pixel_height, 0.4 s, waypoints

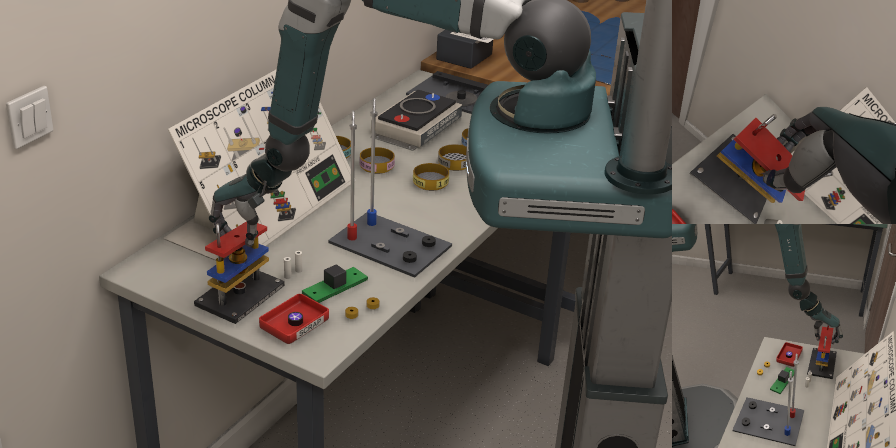R -183 1085 1709, 1 100 2, -84 0 54, 39, tips 15 18 124, 24 72 126, 7 72 125. Base. Camera 1220, 0 53 85, 100 0 0

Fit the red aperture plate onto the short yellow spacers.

R236240123500500500485t502517496i498491498m500490497 B500500500
